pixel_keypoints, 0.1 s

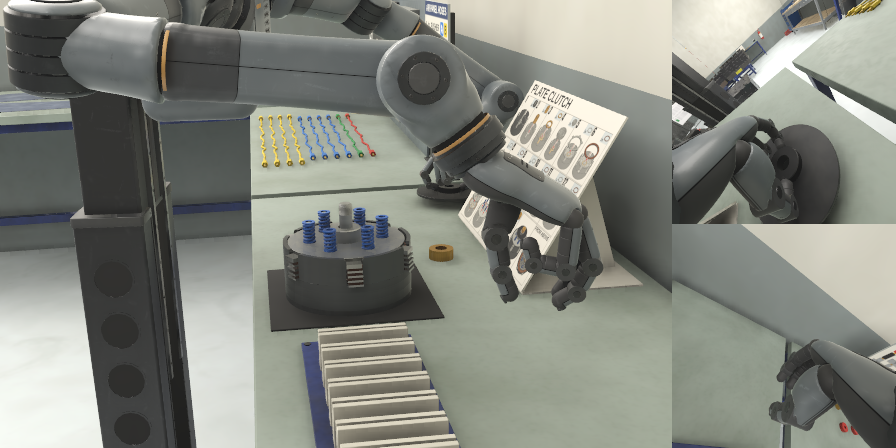R 184 58 780, 3 95 30, 98 3 -20, 29, tips 17 24 124, 26 70 125, 6 70 125, -13 40 67. L 242 -69 1795, 2 96 28, 99 -6 12, 24, tips 15 -20 108, 27 -76 109, 6 -45 63, -14 -42 56. Base. Camera 493, -4 -96 -29

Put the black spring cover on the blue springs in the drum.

R701404499669592499723595499t500500500i500501500m500499500r500500500 L606344486611428486598429487t504478492i498520491r500500500 B500500500
